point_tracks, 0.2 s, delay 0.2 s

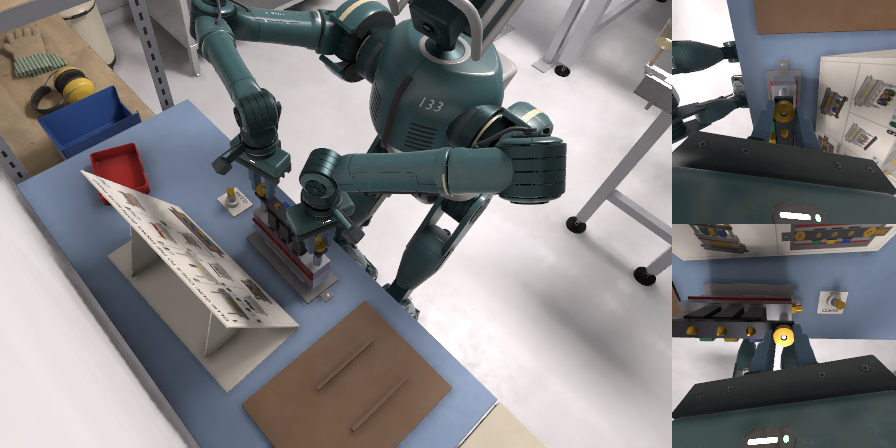R -149 -73 1006, -7 56 83, -83 -49 26, 25. L -33 36 940, -6 56 83, -88 36 -30, 27. Base. Camera 984, 6 -55 -83
0: (258.7, 146.9, 0.907)
1: (271.2, 192.5, 1.000)
2: (253.6, 182.1, 1.012)
10: (319.9, 205.2, 0.840)
11: (306.8, 246.6, 0.933)
12: (328.7, 237.6, 0.947)
base: (0.000, 0.000, 0.000)

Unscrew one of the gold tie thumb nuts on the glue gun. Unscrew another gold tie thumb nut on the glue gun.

0: (258.8, 147.0, 0.907)
1: (270.1, 192.2, 1.000)
2: (254.8, 182.6, 1.011)
10: (319.9, 205.2, 0.840)
11: (308.1, 245.8, 0.934)
12: (327.4, 238.4, 0.946)
